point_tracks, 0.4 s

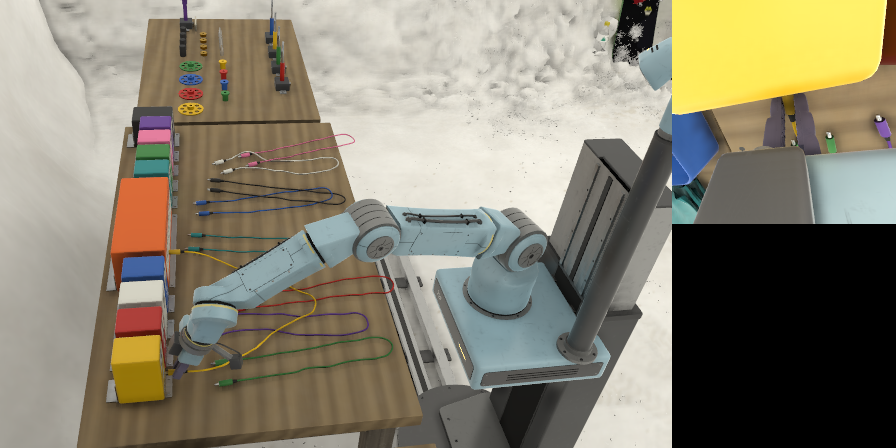R -319 298 1343, -48 73 49, -16 -62 77, 11. Base. Camera 1138, 7 -78 -62
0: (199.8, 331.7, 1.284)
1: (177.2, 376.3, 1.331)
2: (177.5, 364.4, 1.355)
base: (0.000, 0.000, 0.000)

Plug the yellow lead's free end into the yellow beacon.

0: (190.2, 332.3, 1.281)
1: (167.9, 374.9, 1.332)
2: (168.3, 367.1, 1.347)
